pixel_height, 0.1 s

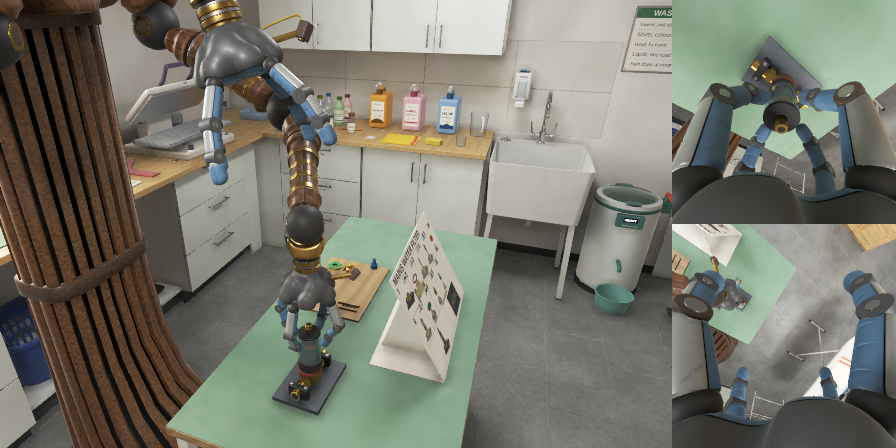R -102 200 679, 31 94 -15, -50 3 -87, 195, tips 0 -110 179, 109 0 179, 0 109 179, -109 0 179. L -65 693 857, 0 100 0, 88 0 -48, 63, tips 0 41 178, 41 0 178, 0 -42 179, -42 0 179. Base. Camera 847, 0 43 90, 100 0 0

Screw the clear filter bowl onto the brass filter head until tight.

R268148647500500500500t500500500i500500500m500500500r500500500 L309333153500449500499t500500500i500500500r499500500 B500500500
